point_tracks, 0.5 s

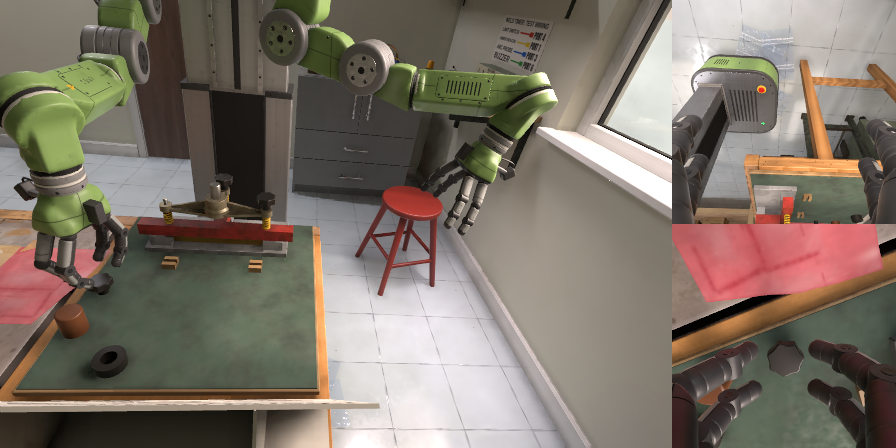R -397 71 571, -11 83 55, 27 -51 82, 40, tips 19 -28 146, 18 28 146, -18 28 146, -18 -27 146. L 230 -39 753, -48 75 45, 11 56 -82, 126, tips 18 74 147, 18 -74 147, -18 -74 147, -18 74 147. Base. Camera 487, 12 -83 -55
0: (69.0, 203.3, 0.504)
1: (75.6, 278.1, 0.546)
2: (106.3, 255.7, 0.595)
3: (0.019, -0.028, 0.146)
4: (0.018, 0.028, 0.146)
5: (-0.018, 0.028, 0.146)
6: (-0.018, -0.027, 0.146)
10: (479.2, 158.4, 0.699)
11: (455.3, 224.1, 0.693)
12: (430.7, 188.8, 0.813)
13: (0.018, 0.074, 0.147)
14: (0.018, -0.074, 0.147)
15: (-0.018, -0.074, 0.147)
16: (-0.018, 0.074, 0.147)
base: (0.000, 0.000, 0.000)

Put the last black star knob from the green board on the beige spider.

0: (71.4, 206.0, 0.508)
1: (77.5, 280.1, 0.550)
2: (107.6, 257.8, 0.599)
3: (0.019, -0.027, 0.146)
4: (0.018, 0.027, 0.146)
5: (-0.018, 0.027, 0.146)
10: (479.1, 158.4, 0.700)
11: (455.2, 224.0, 0.694)
12: (430.7, 188.7, 0.814)
